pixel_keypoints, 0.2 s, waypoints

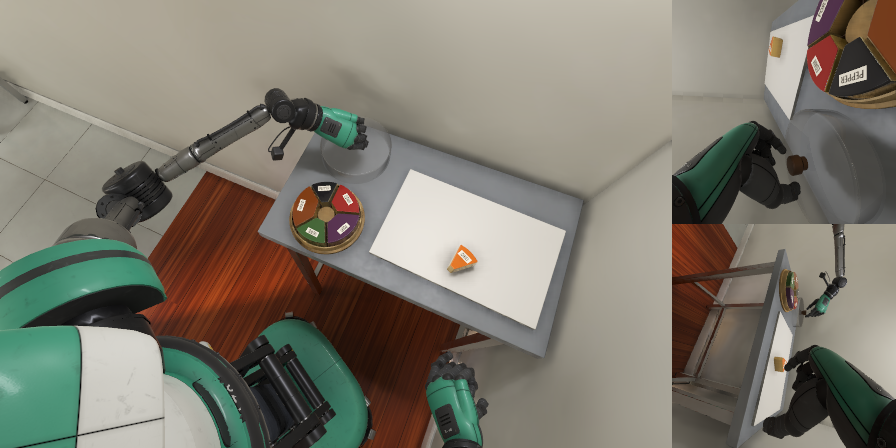R 225 274 626, 65 -11 76, -54 -77 35, 51, tips 15 2 124, 15 92 125, 6 43 74, -10 40 66, -21 39 59. L 45 -216 881, 42 -21 88, -81 -52 26, 29, tips 15 -16 125, 15 -77 126, 6 -44 74, -10 -40 66, -21 -39 60. Base. Camera 819, -6 -38 -92

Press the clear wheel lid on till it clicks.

R595782502641760499612701503t500500500i500500500m500500499r500500499l500500500 L498375526512370521523380525t500493499i500507499m500500500r500500500l500500500 B500500500
